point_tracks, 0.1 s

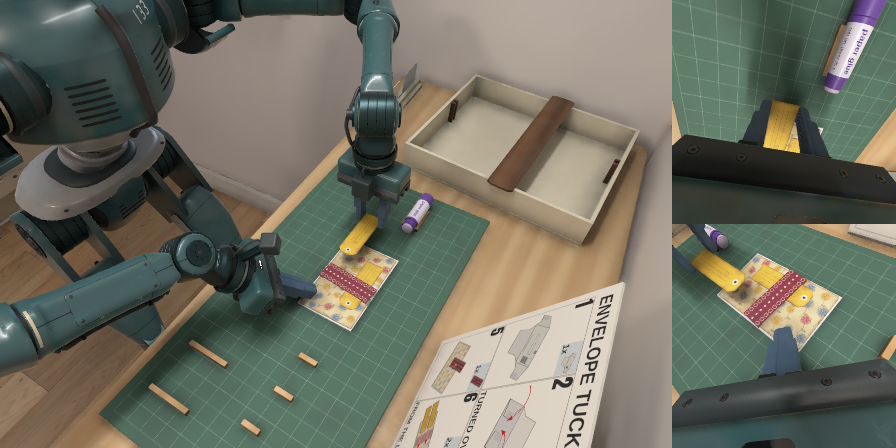R -46 106 769, 73 29 61, 28 69 -67, 0. L 63 -14 843, 2 69 72, 85 37 -38, 33. Base. Camera 665, 0 -67 -74
0: (242.5, 271.8, 0.696)
1: (304.8, 284.2, 0.776)
2: (307.8, 293.9, 0.762)
10: (373.2, 161.6, 0.756)
11: (384.0, 220.5, 0.833)
12: (357.8, 209.5, 0.853)
base: (0.000, 0.000, 0.000)

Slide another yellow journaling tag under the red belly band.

0: (242.6, 272.7, 0.697)
1: (304.5, 285.3, 0.778)
2: (307.5, 295.2, 0.764)
10: (373.7, 163.8, 0.757)
11: (384.2, 222.4, 0.833)
12: (358.9, 211.8, 0.853)
